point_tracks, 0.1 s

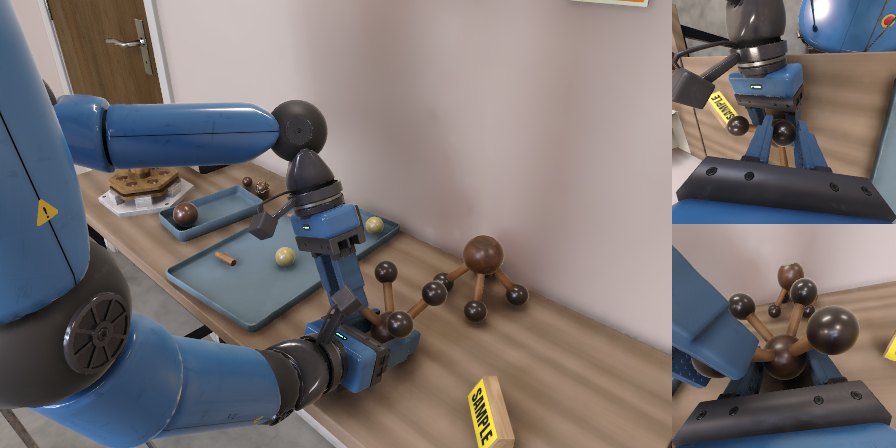R 73 145 737, 67 -12 73, 72 33 -61, 58. L 15 97 706, 28 94 18, -49 -2 87, 32. Base. Camera 1327, -4 -86 -50
0: (329.2, 356.5, 0.649)
1: (367.4, 317.5, 0.761)
2: (412.8, 343.4, 0.714)
10: (319.8, 210.4, 0.685)
11: (336.5, 295.7, 0.728)
12: (356.8, 301.1, 0.683)
base: (0.000, 0.000, 0.000)

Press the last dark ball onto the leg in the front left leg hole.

0: (323.4, 361.2, 0.646)
1: (363.5, 323.5, 0.756)
2: (403.4, 346.0, 0.716)
10: (326.5, 218.5, 0.690)
11: (349.7, 303.9, 0.721)
12: (357.8, 306.2, 0.703)
